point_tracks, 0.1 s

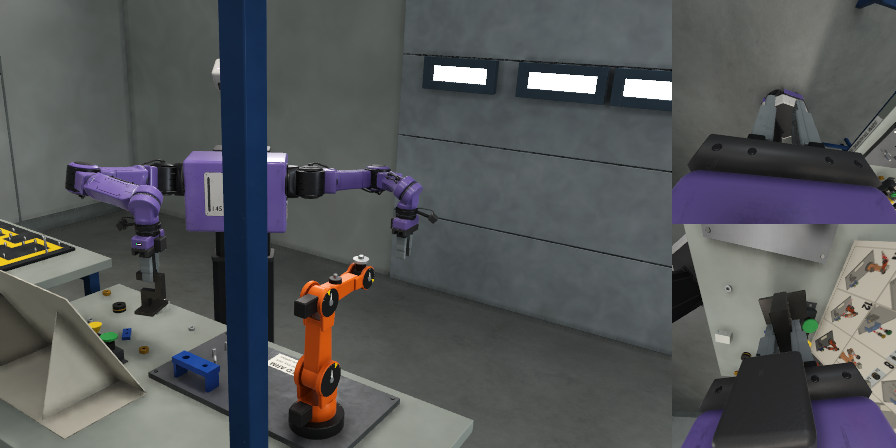R -510 141 1741, -3 95 31, -24 29 -93, 22. L 218 94 2046, -4 95 30, -53 24 -81, 26. Base. Camera 925, 3 -95 -31
0: (146.9, 233.1, 1.704)
1: (153.5, 271.6, 1.760)
2: (145.7, 277.2, 1.722)
10: (405.1, 216.8, 2.009)
11: (399.4, 254.2, 2.027)
12: (405.7, 250.3, 2.064)
base: (0.000, 0.000, 0.000)

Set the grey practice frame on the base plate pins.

0: (146.2, 232.5, 1.703)
1: (150.8, 272.4, 1.750)
2: (147.1, 275.1, 1.731)
10: (404.8, 216.6, 2.008)
11: (399.1, 254.1, 2.026)
12: (405.4, 250.2, 2.063)
base: (-0.002, 0.000, 0.048)
